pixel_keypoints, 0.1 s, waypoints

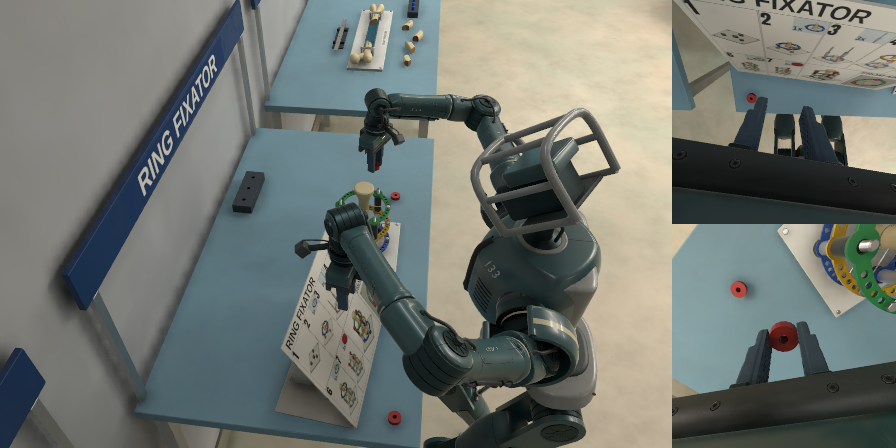R 113 -173 1717, 1 72 69, -56 58 -59, 29. L 22 148 1207, 2 72 69, 33 -66 68, 36. Base. Camera 1245, -3 -72 -69

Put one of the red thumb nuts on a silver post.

R542368443541419441541426449 L509546500 B500500500
